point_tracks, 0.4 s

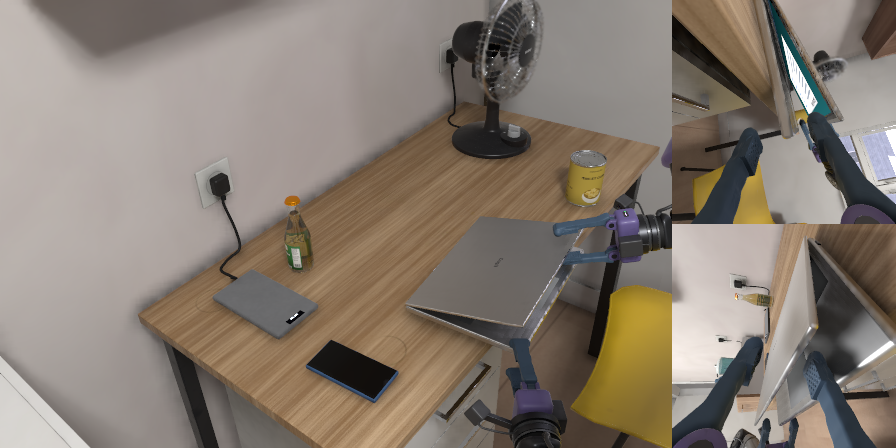R 412 36 1111, -94 14 31, 27 86 44, 45. L 286 216 964, 7 -57 82, -8 -82 -56, 50. Camera 743, -8 -83 -56
0: (636.0, 233.6, 1.074)
1: (561.3, 227.4, 1.097)
2: (565.4, 257.8, 1.125)
10: (532.4, 425.6, 0.866)
11: (519.7, 345.4, 0.944)
12: (515.7, 376.6, 0.984)

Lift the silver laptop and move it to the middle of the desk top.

0: (630.3, 238.1, 1.065)
1: (554.9, 229.7, 1.093)
2: (559.0, 260.3, 1.121)
10: (529.0, 409.0, 0.889)
11: (516.9, 332.1, 0.968)
12: (513.1, 363.1, 1.007)
